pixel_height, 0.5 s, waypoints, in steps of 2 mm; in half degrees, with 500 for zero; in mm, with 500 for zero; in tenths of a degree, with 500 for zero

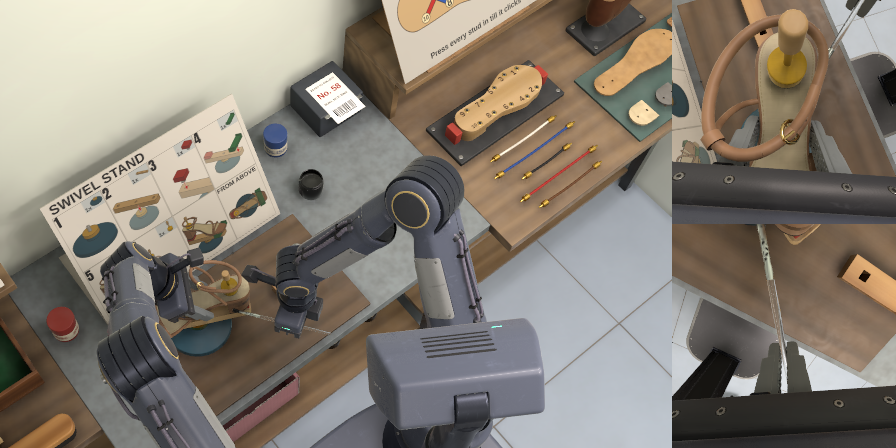R -6 1672 696, 1 100 0, 30 0 95, 6. L -181 1664 736, 49 86 12, 24 0 -97, 51. Base. Camera 2590, 4 88 48, 100 -4 0

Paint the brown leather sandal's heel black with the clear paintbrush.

R307300459500463500494 L202301463500501500482 B500500500
